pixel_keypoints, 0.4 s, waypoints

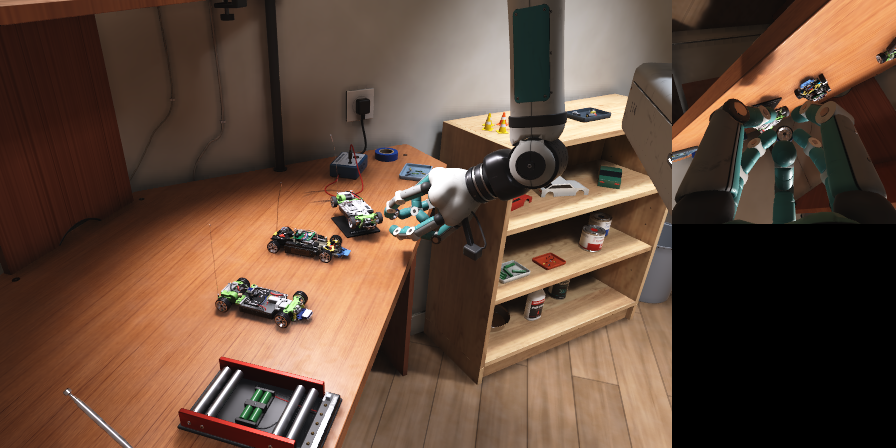R 113 -13 886, -71 31 64, -55 -81 -21, 31, tips 0 -29 146, 27 -9 147, 11 17 149, 13 -17 93, -18 -4 148. Camera 475, -1 -89 -46

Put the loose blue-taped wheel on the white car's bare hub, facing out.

R618407637566462592555436581t500500500i500500500m496496498r500501500l504503498
